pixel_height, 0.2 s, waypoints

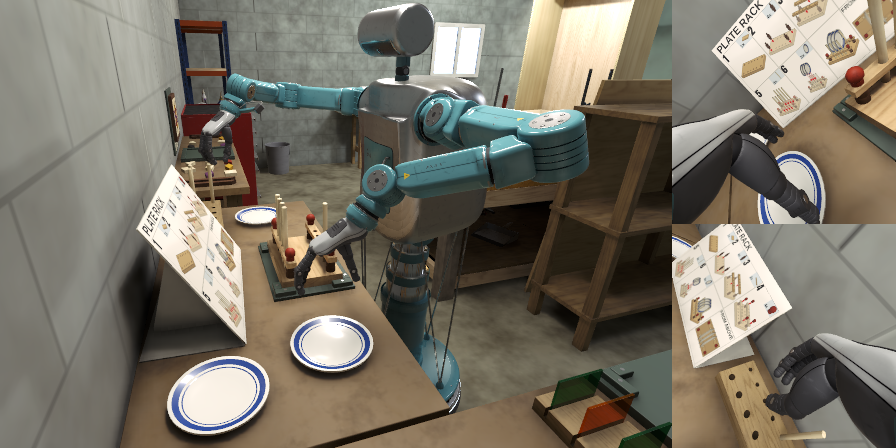R -344 274 1128, -1 100 0, -70 -1 -71, 24, tips 15 27 124, 24 67 125, 7 66 125. L -10 411 671, 0 100 0, 95 0 32, 96, tips 15 12 123, 21 -106 124, 4 -106 125. Base. Camera 516, 0 39 92, 100 -1 0

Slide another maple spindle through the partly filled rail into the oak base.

R207156241500501500499t500500500i500500500m500500500 L328280105 B500500500
